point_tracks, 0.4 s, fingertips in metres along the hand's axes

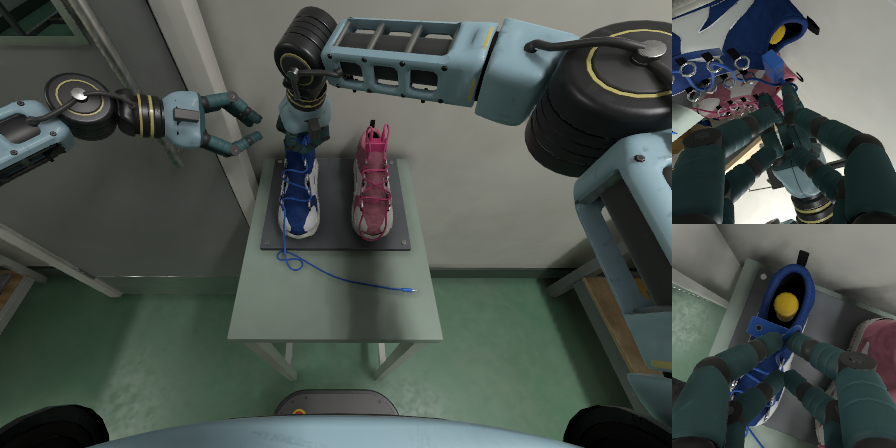R -65 -168 565, -14 22 97, 93 -31 21, 0, tips 19 -8 130, 19 8 131, -19 5 131, -19 -5 131. L -151 -168 501, 81 -8 58, 0 -99 -13, 12, tips 19 14 131, 19 -14 131, -19 -14 131, -19 14 131. Base. Head 0 55. Camera 1371, 0 -56 -83
0: (304.6, 100.6, 0.449)
1: (297.4, 140.0, 0.563)
2: (307.1, 137.5, 0.567)
3 thumb: (0.019, -0.008, 0.130)
4 index: (0.019, 0.008, 0.131)
5 middle: (-0.019, 0.005, 0.131)
6 ring: (-0.019, -0.005, 0.131)
10: (171.2, 118.6, 0.431)
11: (248.8, 118.3, 0.499)
12: (249.5, 137.3, 0.503)
13 thumb: (0.019, 0.014, 0.131)
14 index: (0.019, -0.014, 0.131)
15 middle: (-0.019, -0.014, 0.131)
16 ring: (-0.019, 0.014, 0.131)
base: (0.000, 0.000, 0.000)
head: (0.001, 0.959)

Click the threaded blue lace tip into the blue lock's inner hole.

0: (305.0, 105.0, 0.457)
1: (298.1, 143.6, 0.570)
2: (307.7, 141.1, 0.575)
3 thumb: (0.019, 0.003, 0.126)
4 index: (0.019, -0.010, 0.122)
5 middle: (-0.019, -0.013, 0.122)
6 ring: (-0.019, 0.013, 0.122)
10: (171.3, 118.5, 0.431)
11: (248.7, 118.1, 0.499)
12: (249.5, 137.4, 0.503)
13 thumb: (0.019, 0.015, 0.131)
14 index: (0.019, -0.015, 0.131)
16 ring: (-0.019, 0.015, 0.131)
